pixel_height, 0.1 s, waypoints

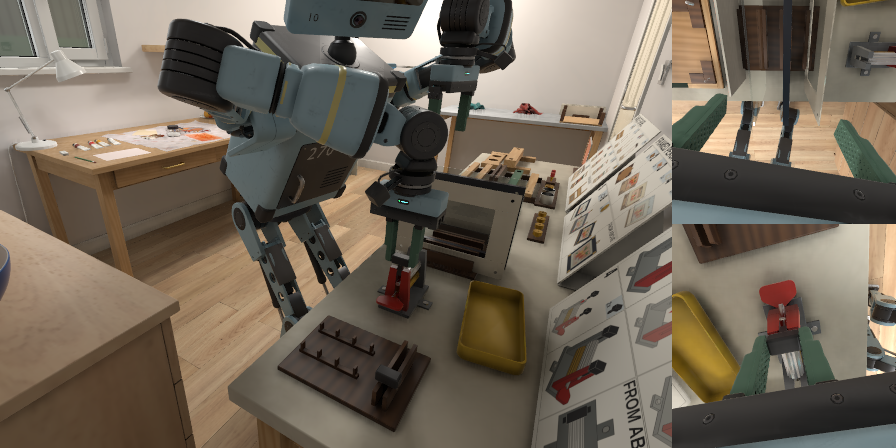R 121 309 549, 0 100 0, -85 0 52, 31. L 235 133 781, 0 100 0, -69 0 -72, 110. Base. Camera 421, 1 42 91, 100 -3 0

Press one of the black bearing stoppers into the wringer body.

R401258106500500500470 L446127288 B499500500
